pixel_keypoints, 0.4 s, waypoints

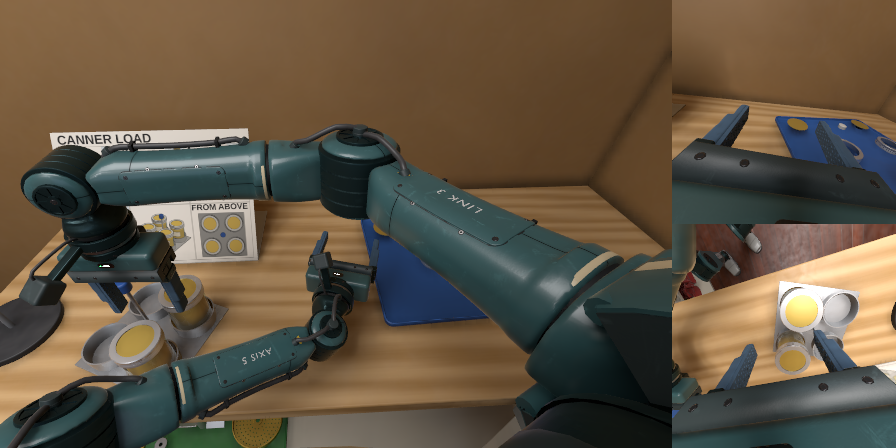R -275 116 457, 0 77 64, -100 1 -1, 80. L 27 37 624, 23 -63 74, 97 15 -17, 94. Base. Head -27 40. Camera 546, 0 -76 -65

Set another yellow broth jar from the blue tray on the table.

R362480610413552626350585555 L499596499 B500500500 E501500
